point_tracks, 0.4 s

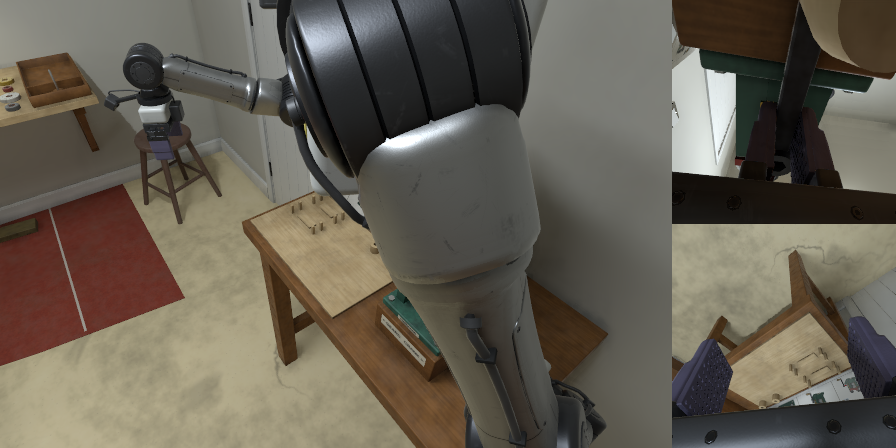R -384 -189 917, 0 74 67, -11 -67 74, 94. L 272 222 738, -59 -55 60, -81 38 -44, 16. Base. Camera 767, 0 -74 -67
0: (152.0, 90.9, 0.837)
1: (162.9, 154.5, 0.875)
2: (172.7, 128.8, 0.959)
10: (539.9, 394.8, 0.666)
11: (475.7, 347.8, 0.730)
12: (488.0, 337.8, 0.745)
base: (0.000, 0.000, 0.000)

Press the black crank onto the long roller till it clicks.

10: (529.8, 386.2, 0.677)
11: (470.2, 338.4, 0.744)
12: (477.2, 333.0, 0.753)
